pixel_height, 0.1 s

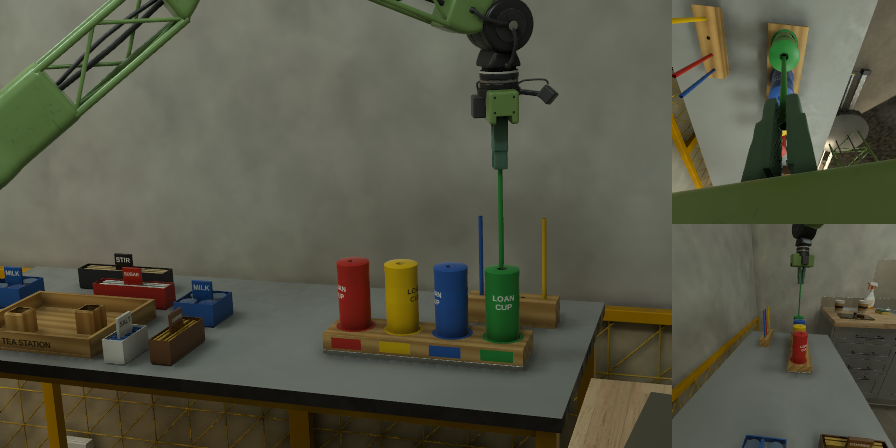R 257 344 1697, 0 100 0, -1 0 -100, 7. Base. Camera 675, -1 24 97, 100 5 0

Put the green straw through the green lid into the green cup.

R499180315500500500501 B500500500
